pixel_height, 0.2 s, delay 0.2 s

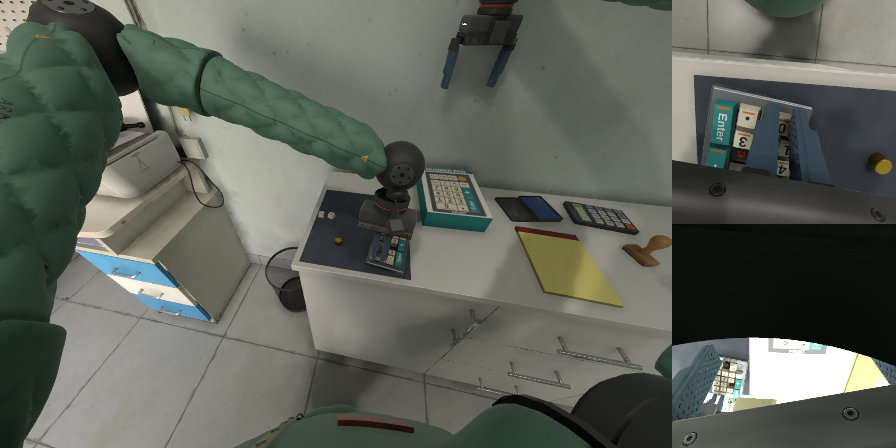R 326 139 637, 0 100 0, 99 0 11, 110. L 99 416 322, -7 98 -19, -94 0 33, 10. Camera 465, 0 70 71, 100 0 0

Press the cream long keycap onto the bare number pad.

R468081327 L377257034500500500501
